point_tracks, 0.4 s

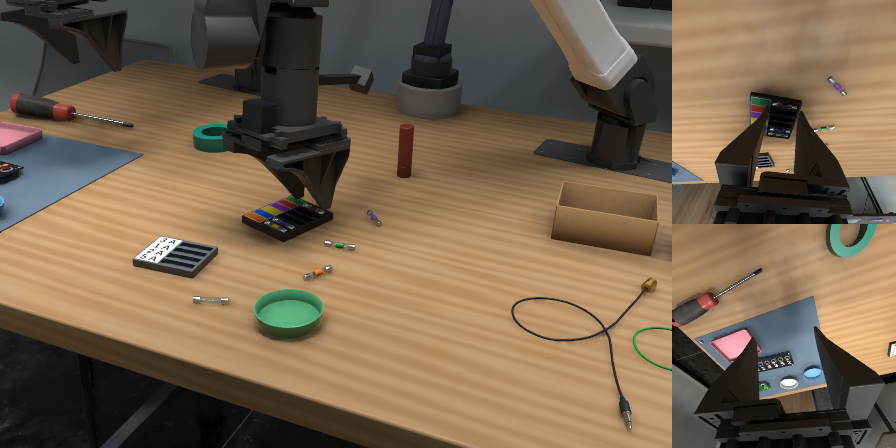R -311 -213 945, -1 90 43, 85 23 -48, 75. L -25 -33 807, -7 92 38, 73 31 -61, 39. Camera 366, 1 -89 -46
0: (80.6, -41.1, 0.893)
1: (68.9, 53.1, 0.967)
2: (120.0, 62.1, 0.922)
10: (319.3, 84.3, 0.761)
11: (331.5, 200.5, 0.789)
12: (293.5, 185.1, 0.825)

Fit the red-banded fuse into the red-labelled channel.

10: (318.7, 89.3, 0.761)
11: (330.7, 205.2, 0.790)
12: (292.6, 189.3, 0.825)
